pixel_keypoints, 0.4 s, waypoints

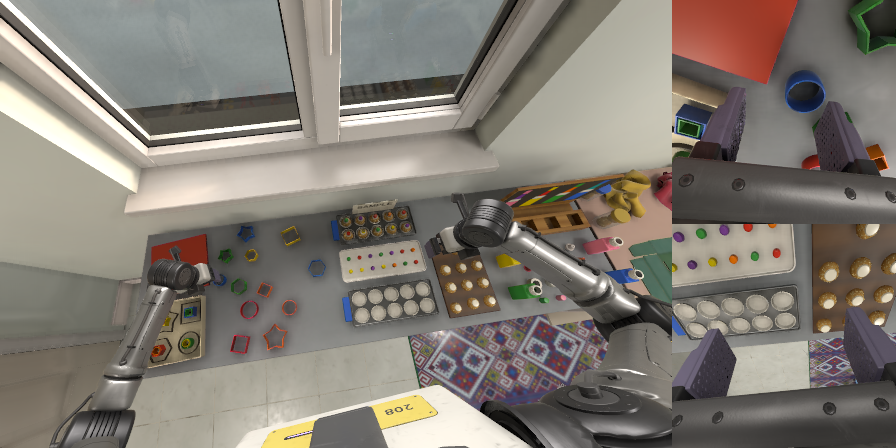R 301 61 623, 0 36 93, 98 -19 7, 94. L -426 187 761, -1 33 94, 90 -41 15, 61. Head -12 69. Camera 839, 0 -36 -93

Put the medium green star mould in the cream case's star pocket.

R634511500590539500630526500 L366528572395534561373552559 E499500
